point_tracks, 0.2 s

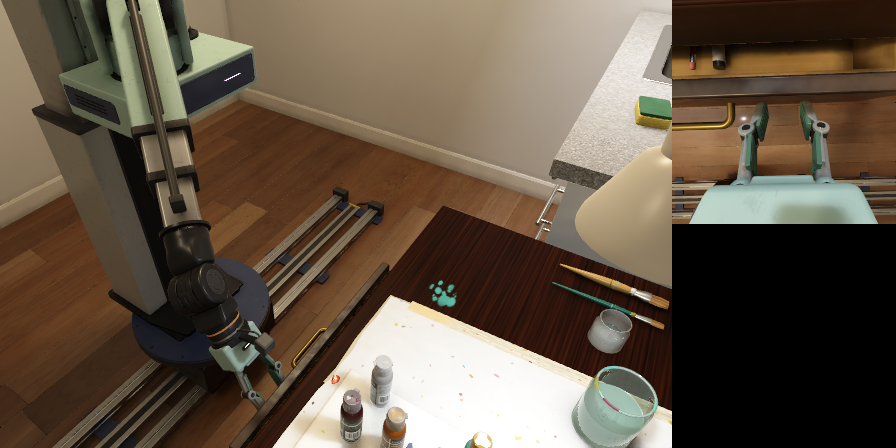R -111 295 830, 48 83 28, -55 53 -64, 42. Camera 799, 0 -76 -64
0: (233.6, 339.9, 0.797)
1: (281.9, 379.7, 0.850)
2: (259.1, 406.7, 0.810)

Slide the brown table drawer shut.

0: (251.7, 357.1, 0.791)
1: (306.0, 396.4, 0.829)
2: (283.8, 425.0, 0.790)
